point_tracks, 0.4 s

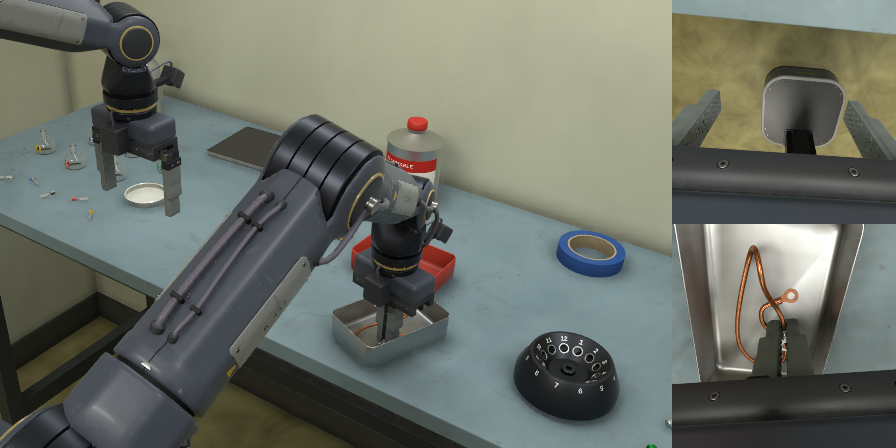R 75 159 1123, -5 86 51, 71 39 -59, 5. L -272 -43 1077, -5 86 51, 84 31 -44, 110. Camera 1576, 5 -86 -51
0: (394.0, 264.1, 1.061)
1: (380.6, 329.0, 1.130)
2: (393.3, 337.1, 1.116)
10: (131.5, 111.4, 1.016)
11: (173.9, 206.3, 1.049)
12: (105.5, 178.7, 1.106)

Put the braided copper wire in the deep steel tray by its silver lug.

0: (393.4, 265.0, 1.063)
1: (377.1, 328.0, 1.135)
2: (395.5, 339.8, 1.114)
10: (131.4, 111.3, 1.016)
11: (174.0, 206.2, 1.049)
12: (105.5, 178.7, 1.106)
